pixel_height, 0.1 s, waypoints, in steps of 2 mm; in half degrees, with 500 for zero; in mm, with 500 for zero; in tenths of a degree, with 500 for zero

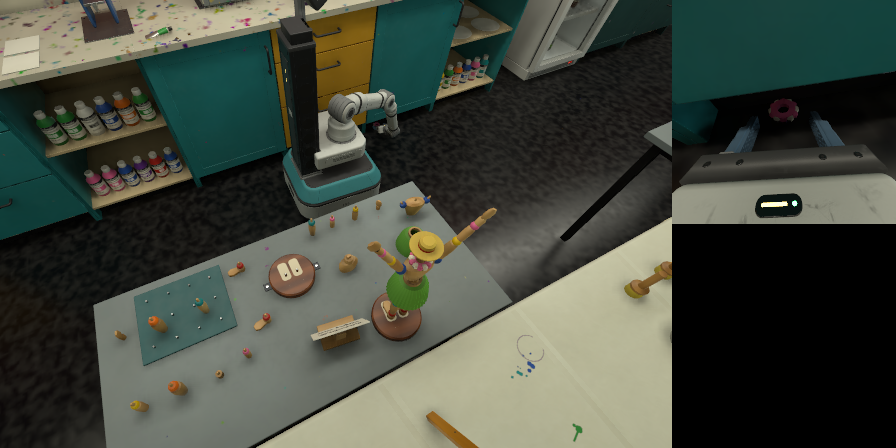R 335 1642 2041, -33 47 82, 93 1 37, 73. Base. Camera 1662, 1 82 57, 100 -1 0

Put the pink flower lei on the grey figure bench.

R378125010500500500500 B499500500
